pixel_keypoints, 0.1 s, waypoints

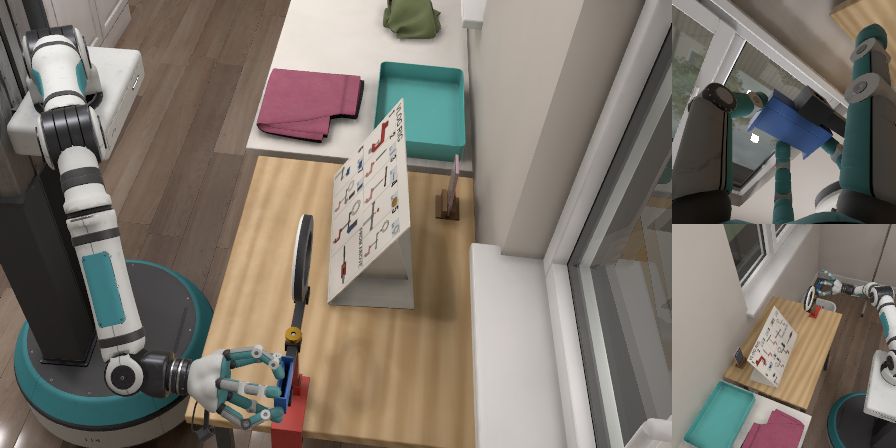R -95 272 1171, 99 10 -2, 10 -89 44, 60, tips 0 -40 146, 100 -33 140, 28 45 147, -14 16 140, -89 -29 145. Base. Camera 2045, 4 -69 -72

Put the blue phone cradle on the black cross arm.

R372730500440772503445711499t500513496i500500500m491482496r497502502l500500500 B499501500
